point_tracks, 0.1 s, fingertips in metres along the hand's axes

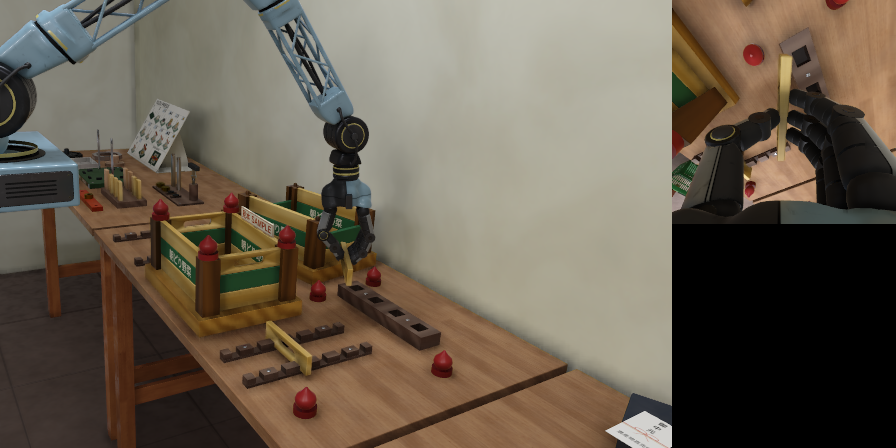R 25 63 1454, 1 95 31, 100 -4 8, 7, tips 0 -17 175, 30 13 178, 0 13 177, -30 13 178. Base. Camera 648, 7 -95 -30
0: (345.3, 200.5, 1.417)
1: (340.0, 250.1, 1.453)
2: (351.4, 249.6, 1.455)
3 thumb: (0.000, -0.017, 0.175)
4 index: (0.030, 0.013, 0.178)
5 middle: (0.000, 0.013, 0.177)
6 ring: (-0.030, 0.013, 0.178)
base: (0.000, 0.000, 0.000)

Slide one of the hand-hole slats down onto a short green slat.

0: (344.9, 187.5, 1.461)
1: (341.5, 236.0, 1.496)
2: (349.8, 236.0, 1.494)
3 thumb: (0.000, 0.005, 0.164)
4 index: (0.030, 0.001, 0.173)
5 middle: (0.000, 0.001, 0.172)
6 ring: (-0.030, 0.002, 0.173)
